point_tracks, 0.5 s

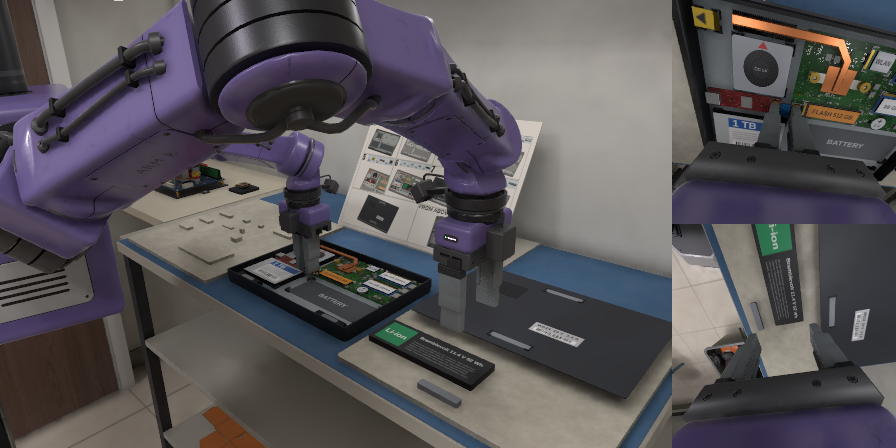R 168 103 651, 5 94 35, 71 -28 64, 69. L -55 76 1000, 4 94 35, 69 22 -69, 16. Base. Camera 445, -4 -94 -35
0: (473.6, 215.3, 0.609)
1: (449.2, 319.9, 0.622)
2: (488.3, 292.6, 0.679)
10: (302.5, 203.2, 0.958)
11: (312.8, 265.1, 0.988)
12: (300.5, 260.0, 1.013)
base: (0.000, 0.000, 0.000)

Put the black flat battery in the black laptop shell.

0: (437.6, 244.5, 0.673)
1: (415.4, 338.6, 0.686)
2: (453.8, 312.6, 0.743)
10: (289.4, 176.2, 0.966)
11: (299.8, 238.4, 0.996)
12: (288.0, 233.9, 1.020)
